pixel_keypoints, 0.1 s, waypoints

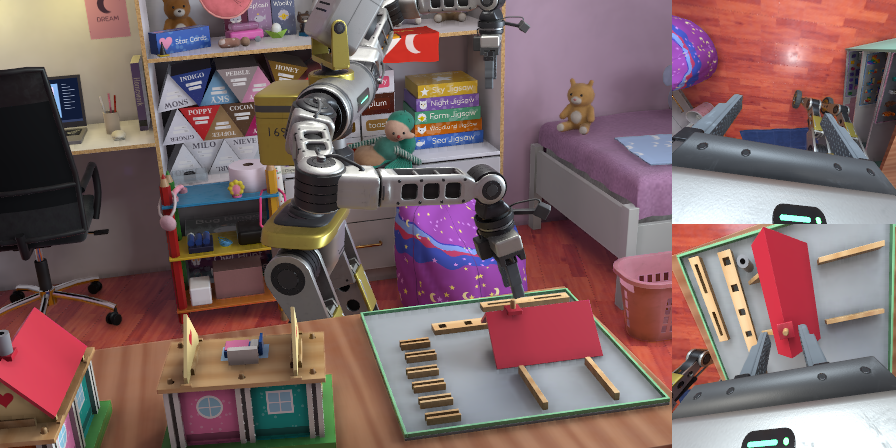R 325 113 1502, 32 87 38, 14 35 -93, 40. L 410 -384 2166, 6 93 36, -24 37 -90, 110. Base. Camera 1608, -6 -93 -36

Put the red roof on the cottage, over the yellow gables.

R658535509 L653215500 B500500500
